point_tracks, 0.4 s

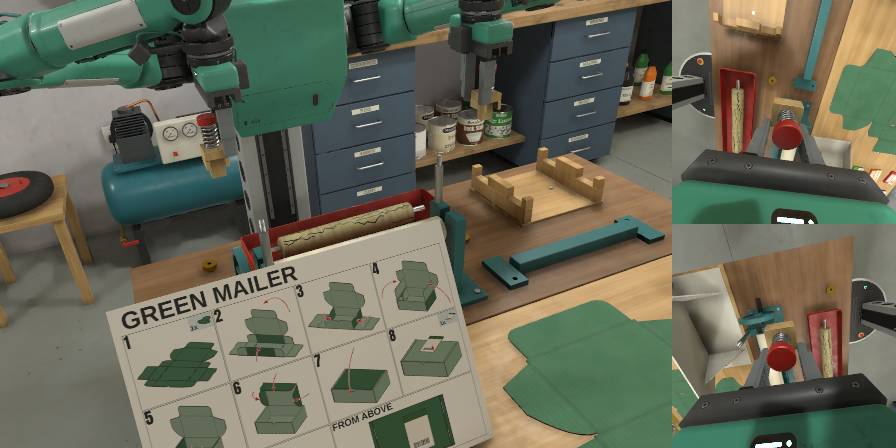R -163 -122 825, 7 85 51, -37 -46 81, 39. L 236 -220 931, 7 86 51, 37 45 -81, 39. Base. Camera 1420, -8 -86 -51
0: (210.4, 60.0, 0.763)
1: (229.8, 147.8, 0.801)
2: (221.6, 134.5, 0.849)
10: (479.4, 17.8, 0.870)
11: (485.4, 97.1, 0.907)
12: (465.3, 87.8, 0.955)
base: (0.000, 0.000, 0.000)

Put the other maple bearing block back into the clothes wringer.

0: (247.2, 79.4, 0.728)
1: (264.9, 169.1, 0.769)
2: (256.0, 156.7, 0.809)
10: (449.7, 31.6, 0.810)
11: (455.9, 114.9, 0.851)
12: (439.3, 106.0, 0.891)
